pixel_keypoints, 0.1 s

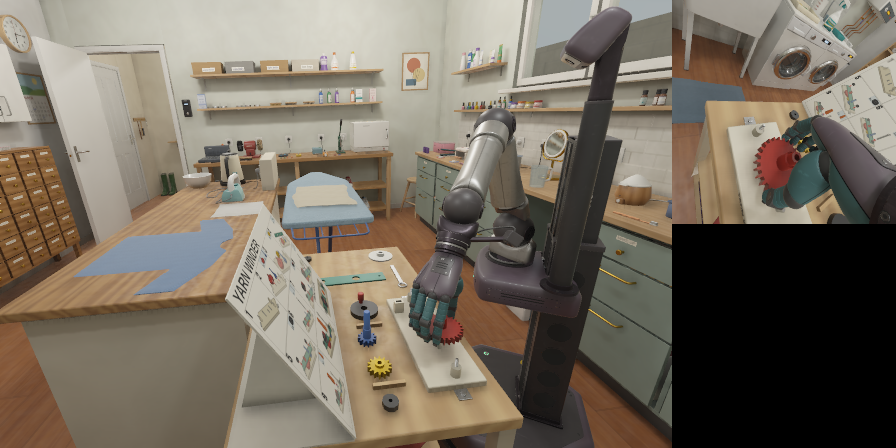R 207 196 618, 5 95 32, -62 28 -73, 74, tips 16 4 125, 21 92 126, 4 94 125, -13 89 122, -28 91 109. Base. Camera 469, -4 -94 -33

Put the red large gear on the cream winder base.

R609571505612639495596670513t500517500i500490501m500492500r500500500l500500500
